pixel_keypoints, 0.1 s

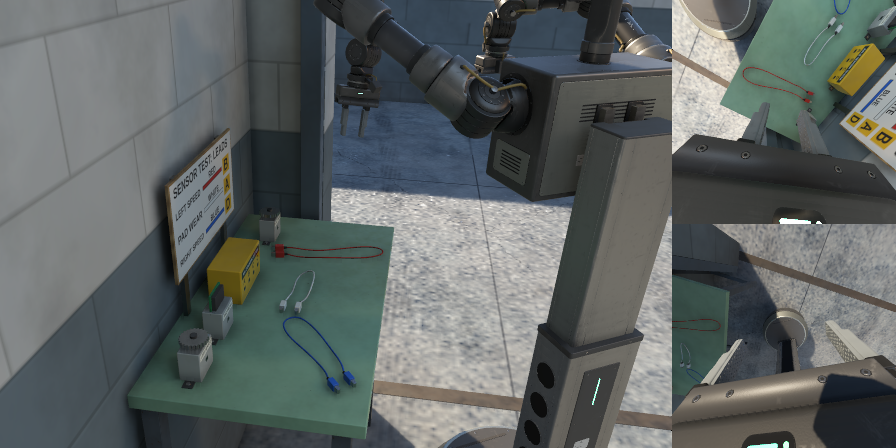R 472 -391 1802, -3 90 44, 93 -14 33, 110. L 45 -251 1605, -13 94 31, -96 -4 -27, 40. Camera 869, 3 -90 -44

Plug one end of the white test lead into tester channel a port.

R658248500 L521325489504390485518394481
